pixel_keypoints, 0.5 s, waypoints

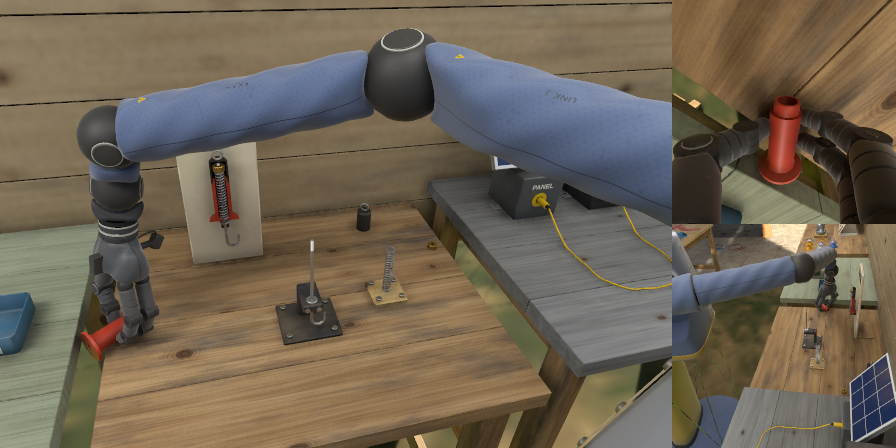R -383 177 881, -15 90 42, 80 36 -48, 27, tips 0 -25 176, 15 25 178, -15 24 178. Base. Camera 678, 3 -83 -56

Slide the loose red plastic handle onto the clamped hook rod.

R282540481278622478289635485t500517494i500486496m500486496 B500500500
